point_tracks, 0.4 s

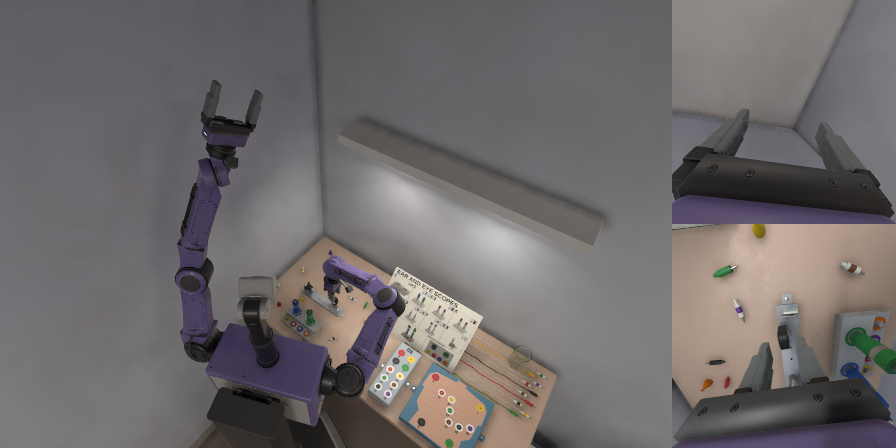R -7 317 1713, 0 69 73, -54 61 -57, 35. L -219 -293 850, 40 -80 -46, 70 -6 71, 94. Base. Camera 1577, -1 -68 -73
0: (333.2, 277.9, 1.626)
1: (336.7, 289.1, 1.729)
2: (330.1, 297.8, 1.698)
10: (222.6, 139.8, 0.904)
11: (258.3, 96.2, 0.890)
12: (212.9, 86.5, 0.809)
base: (0.000, 0.000, 0.000)

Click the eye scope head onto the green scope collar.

0: (333.2, 278.7, 1.630)
1: (336.7, 289.7, 1.734)
2: (330.1, 298.5, 1.702)
10: (222.3, 139.9, 0.904)
11: (258.1, 96.3, 0.889)
12: (212.7, 86.6, 0.809)
